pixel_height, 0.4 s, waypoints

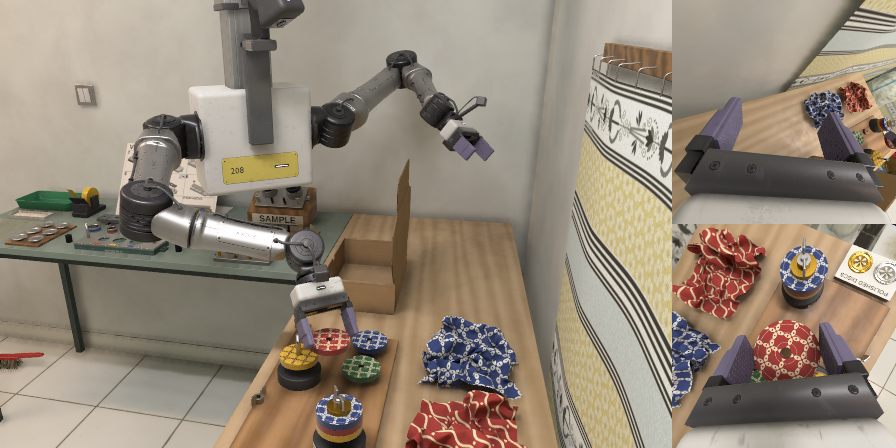R -17 551 898, 29 73 -62, -91 0 -42, 79. L 372 324 1428, 54 55 -64, -66 -20 -73, 94. Base. Camera 706, 0 34 94, 100 1 0

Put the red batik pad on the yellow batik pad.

R299315162500484501492 L477152382500500500500 B500500500
